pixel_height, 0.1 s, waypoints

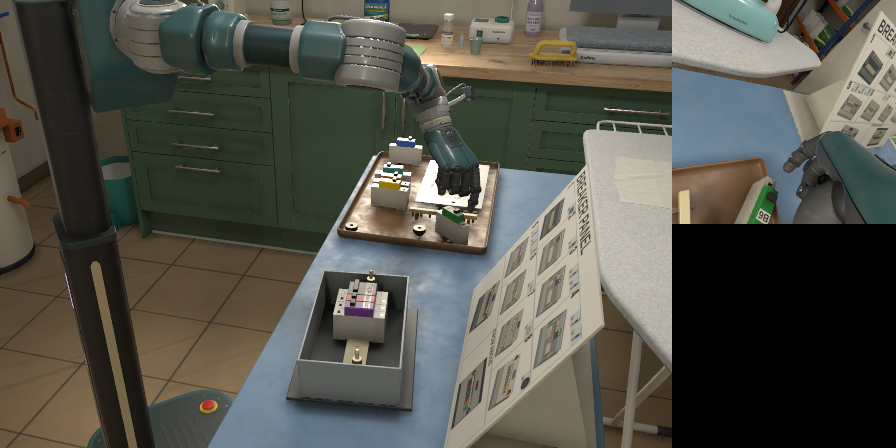R 228 596 1183, -1 100 0, 53 1 -85, 46, tips 15 5 124, 15 88 125, 7 44 74, -10 40 66, -21 39 60. Base. Camera 695, 0 48 88, 100 1 0

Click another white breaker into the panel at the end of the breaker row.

R455196100500499500501t499500500i499499500m500500499r500499499l500500500 B500500500
